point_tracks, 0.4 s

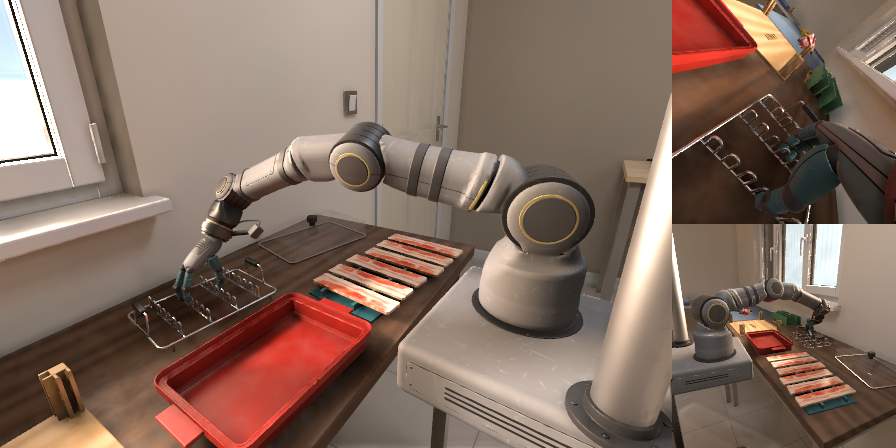R -270 141 730, 0 93 36, -67 27 -69, 52, tips 13 7 105, 18 73 106, 3 70 105. Base. Camera 410, -3 -94 -34
0: (194.3, 238.1, 0.686)
1: (218.9, 284.9, 0.755)
2: (186.0, 299.2, 0.705)
3: (0.013, 0.007, 0.105)
4: (0.018, 0.073, 0.106)
5: (0.003, 0.070, 0.105)
base: (0.000, 0.000, 0.000)

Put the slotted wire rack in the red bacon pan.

0: (193.0, 221.7, 0.669)
1: (215.0, 272.5, 0.732)
2: (188.5, 283.3, 0.693)
3: (0.014, 0.024, 0.103)
4: (0.018, 0.061, 0.105)
5: (0.003, 0.064, 0.104)
